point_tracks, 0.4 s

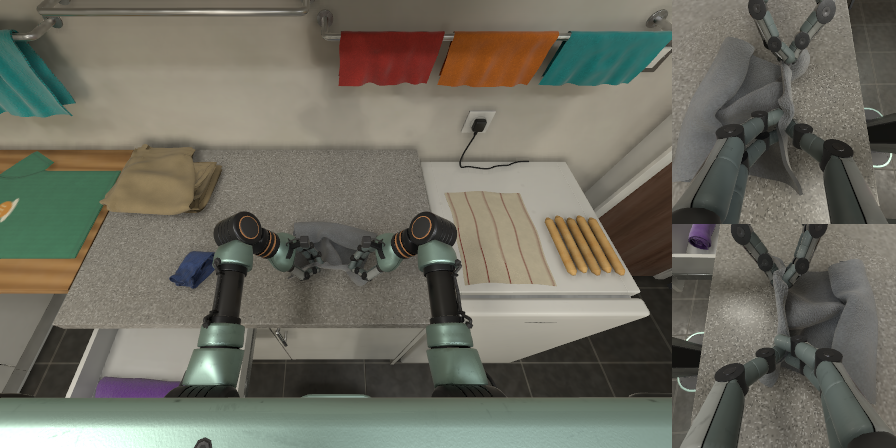R 52 106 762, -60 38 70, 0 -88 48, 0, tips 0 -7 146, 12 -2 146, -12 8 148. L -53 105 761, 60 38 70, -1 88 -47, 0, tips 0 8 147, 12 -8 148, -12 -7 148. Base. Head 0 56. Camera 910, 0 -55 -84
0: (389.8, 249.7, 0.678)
1: (355.5, 268.6, 0.757)
2: (355.2, 261.2, 0.767)
3: (0.000, -0.007, 0.146)
4: (0.012, -0.002, 0.146)
5: (-0.012, 0.008, 0.148)
10: (279.3, 249.4, 0.677)
11: (313.9, 268.2, 0.756)
12: (314.2, 260.7, 0.766)
13: (0.000, 0.008, 0.147)
14: (0.012, -0.008, 0.148)
15: (-0.012, -0.007, 0.148)
base: (0.000, 0.000, 0.000)
head: (0.000, 0.980)

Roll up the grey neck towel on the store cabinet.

0: (391.3, 253.9, 0.666)
1: (356.3, 272.3, 0.746)
2: (356.1, 264.6, 0.756)
3: (0.000, 0.011, 0.137)
4: (0.012, -0.012, 0.141)
5: (-0.012, -0.008, 0.141)
10: (277.7, 253.6, 0.665)
11: (313.1, 271.9, 0.745)
12: (313.4, 264.2, 0.754)
13: (0.000, -0.012, 0.136)
14: (0.012, 0.009, 0.140)
15: (-0.012, 0.009, 0.140)
base: (-0.062, 0.000, 0.003)
